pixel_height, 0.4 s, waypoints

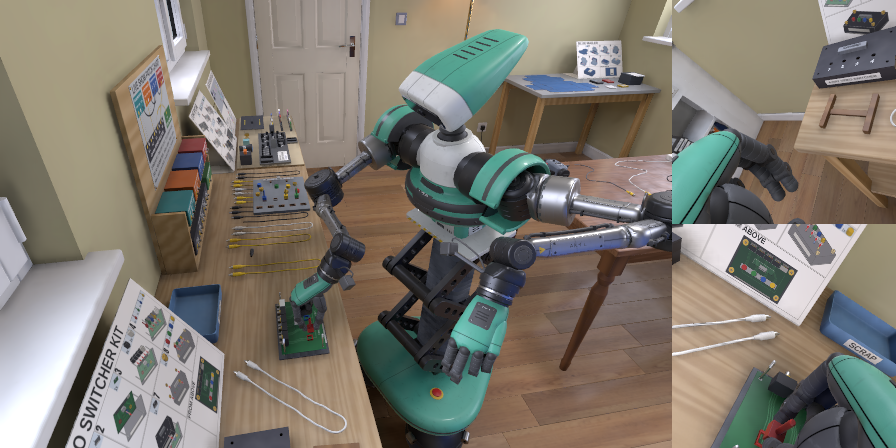R -59 743 702, 6 99 -11, -99 4 -14, 4, tips 16 32 124, 16 58 126, 6 45 63, -10 43 56, -22 42 51. L 223 603 477, -1 100 0, 59 1 80, 22, tips 15 -28 124, 24 -65 125, 7 -65 125, -10 -40 66, -21 -39 59. Base. Camera 805, 0 54 84, 100 -1 0

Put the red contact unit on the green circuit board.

R308327052499500500496t501514495i503485494r500500500l501499501 L458364203500500500499t500500500i500501500l500500500 B500500500
